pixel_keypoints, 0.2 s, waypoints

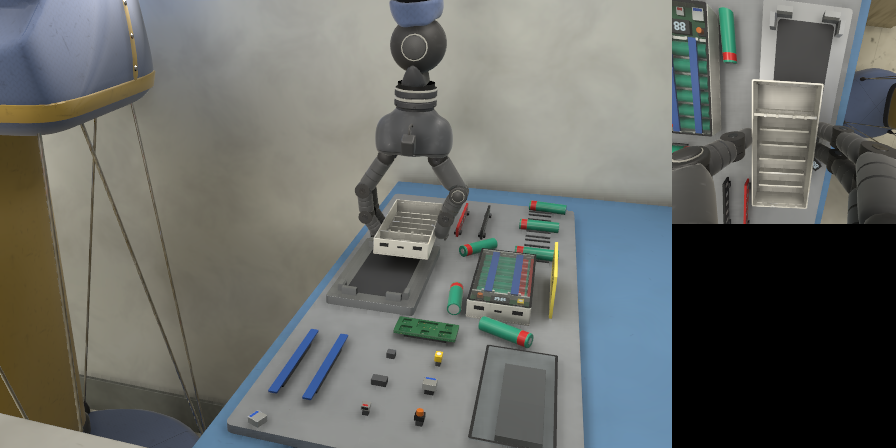R 111 -2 1015, -1 93 37, -96 -10 25, 75, tips 0 -49 176, 15 48 178, -15 48 178. Base. Camera 433, 0 -93 -36

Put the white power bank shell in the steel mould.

R574396450597521453542511451t500512499i500490499m500490499 B500500500
